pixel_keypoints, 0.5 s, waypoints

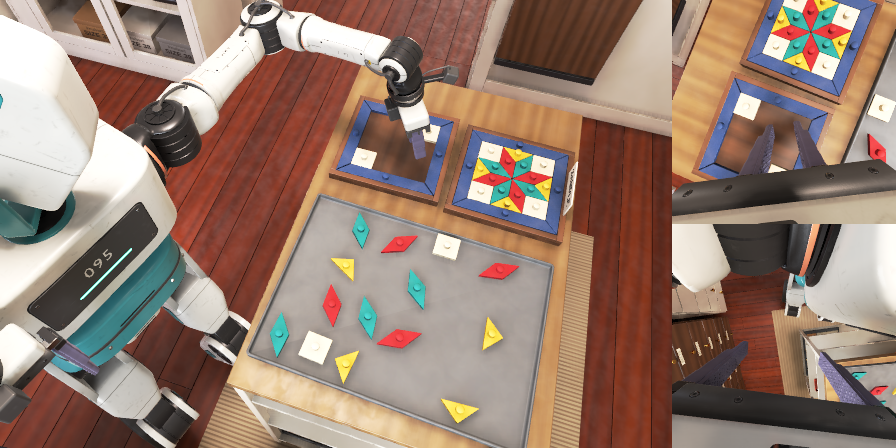R -389 250 673, -1 50 86, 56 -71 42, 128. L 178 -174 1091, 25 44 86, 19 85 -49, 36. Base. Camera 936, 1 -50 -86

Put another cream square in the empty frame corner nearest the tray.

R163745500 L532431403546497409542461412
